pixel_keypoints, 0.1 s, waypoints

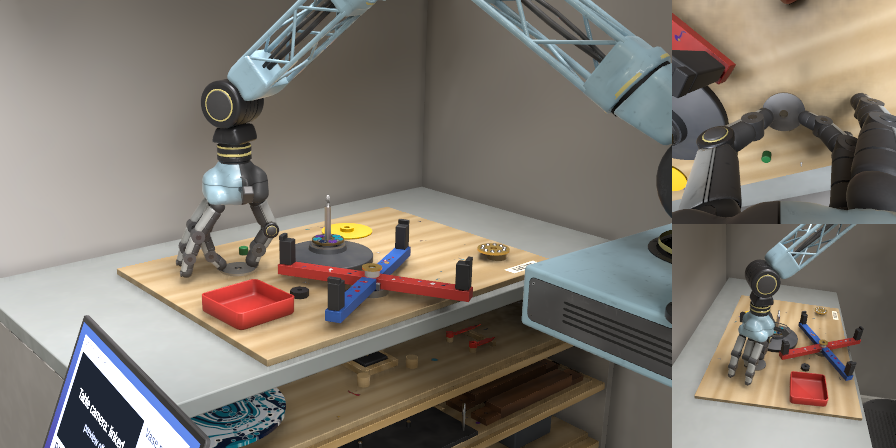R -176 58 1577, 0 96 29, -96 8 -27, 34, tips 0 -27 176, 30 95 176, 0 30 178, -30 95 176. Camera 559, 0 -96 -29

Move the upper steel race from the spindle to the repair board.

R400451501412546499390549502t500495499i500521487m500498499r500520488
